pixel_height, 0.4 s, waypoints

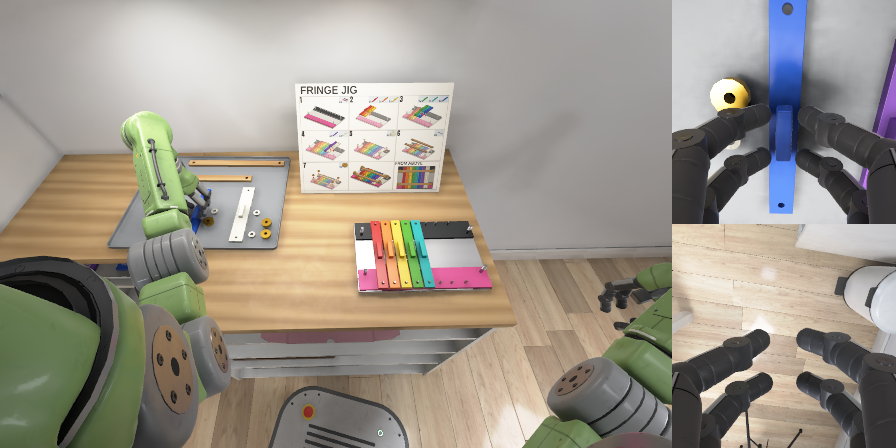R 563 558 190, 0 100 -1, -20 1 98, 18, tips 18 -17 147, 18 17 146, -18 17 146, -18 -17 146. L -395 622 507, 0 100 0, -100 0 0, 18, tips 18 17 146, 18 -17 147, -18 -17 147, -18 17 146. Base. Camera 652, 0 81 59, 100 0 0

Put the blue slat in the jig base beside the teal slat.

R621313095500500500501i500500500m500500500r500500500 L194209031500500500486t500496500i500507500m500507500r500492500 B500500500
